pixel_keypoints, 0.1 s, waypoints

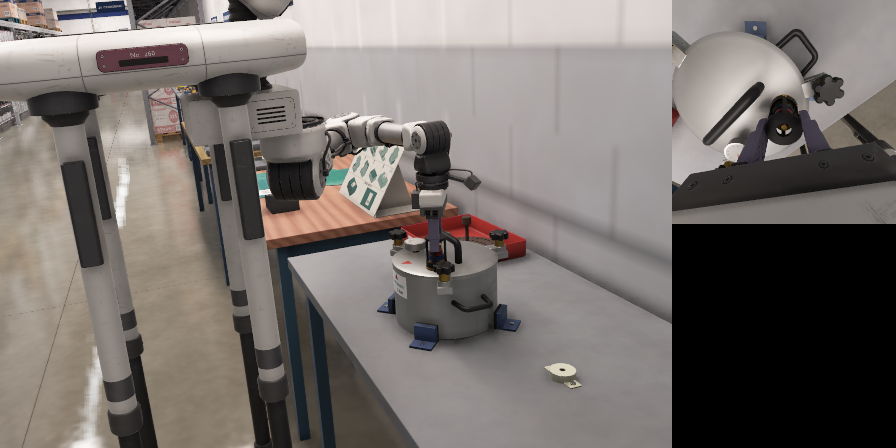R 213 38 1364, 9 95 29, -24 30 -92, 43. Base. Camera 660, -9 -95 -29

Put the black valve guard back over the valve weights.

R595444500599517504597534496 B500500500
